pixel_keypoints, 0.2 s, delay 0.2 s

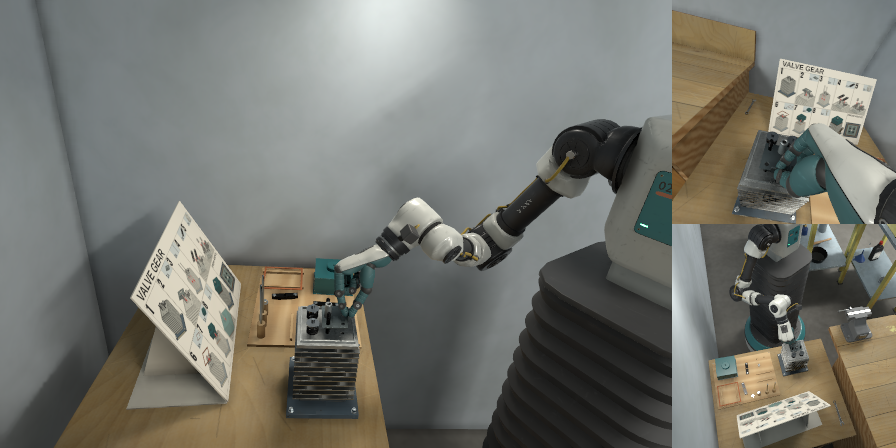R 23 168 811, -16 99 3, -98 -16 9, 0, tips 15 40 124, 17 51 125, 7 45 63, -10 43 56, -22 42 51. Base. Camera 698, 8 -90 -43

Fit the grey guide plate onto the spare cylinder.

R521542504517633504504630504t505519491i503482491m500500500r500500500l500500500 B500500500
